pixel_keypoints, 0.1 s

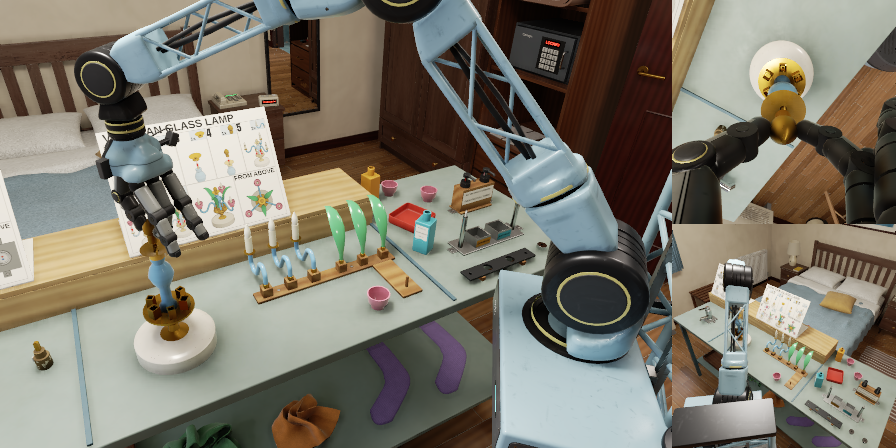R -346 0 900, 1 85 52, 85 27 -45, 23, tips 0 -25 175, 30 103 174, 0 21 177, -30 95 177. Base. Camera 1651, 1 -84 -54

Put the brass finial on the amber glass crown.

R301415503311499499320505507t500509497i500505496m500485495r500500500 B500500500
